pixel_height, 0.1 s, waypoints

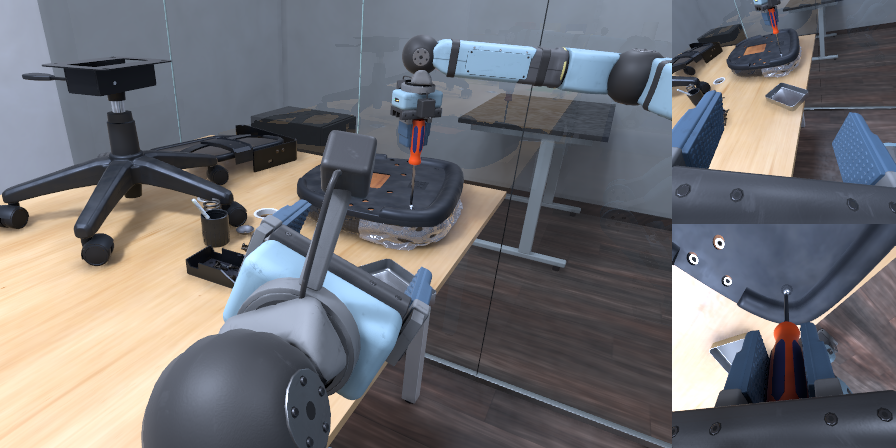R 174 256 1001, 0 100 3, 93 -1 37, 29. L 15 173 309, 31 7 95, 87 38 -31, 94. Camera 492, 1 42 91, 100 -2 0

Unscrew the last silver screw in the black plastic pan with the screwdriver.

R413135242500517501491 L350260318
